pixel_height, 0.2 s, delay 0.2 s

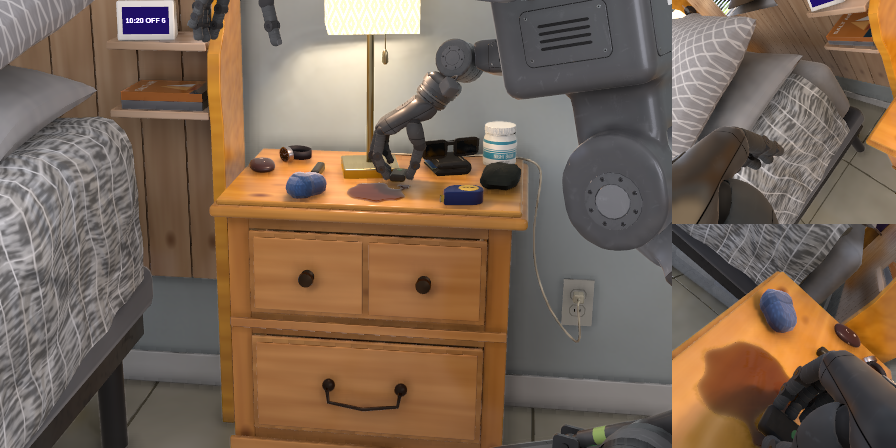R 106 522 1904, 0 100 0, -100 0 9, 23, tips 16 27 124, 21 66 125, 3 64 125, -12 66 121, -28 62 109. L -138 242 1642, 0 100 0, 85 0 -53, 96, tips 15 12 123, 21 -106 124, 4 -106 125, -13 -107 122, -28 -104 102. Camera 549, 0 31 95, 100 0 0

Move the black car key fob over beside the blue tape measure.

R414175020500500500485t501513497i500494498m500493497r500500500l500500500 L241034307500500500500
